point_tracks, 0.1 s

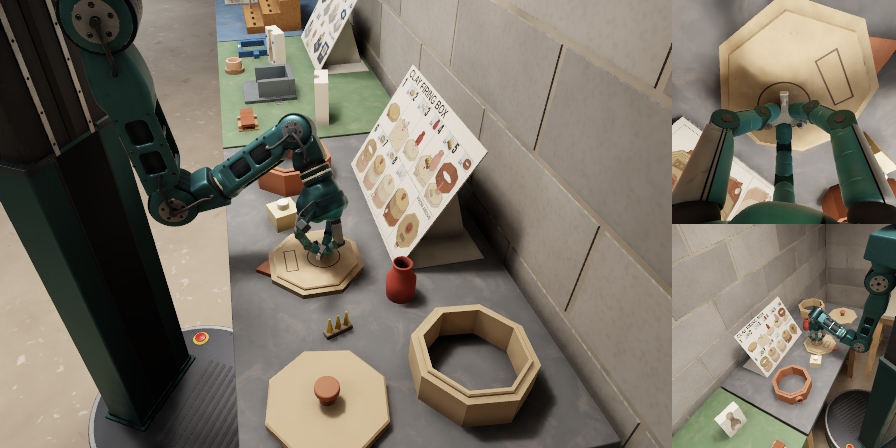R -26 45 1033, 0 78 62, -64 -48 60, 13, tips 0 -14 152, 13 8 152, -13 8 152. Base. Camera 725, -1 -78 -62
0: (321.0, 197.3, 0.958)
1: (327.4, 249.4, 1.023)
2: (317.3, 241.2, 1.043)
3: (0.000, -0.014, 0.152)
4: (0.013, 0.008, 0.152)
5: (-0.013, 0.008, 0.152)
base: (0.000, 0.000, 0.000)

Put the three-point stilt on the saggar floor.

0: (321.1, 198.2, 0.959)
1: (325.5, 248.6, 1.028)
2: (319.3, 243.6, 1.040)
3: (0.000, -0.006, 0.149)
4: (0.003, 0.002, 0.147)
5: (-0.002, 0.001, 0.147)
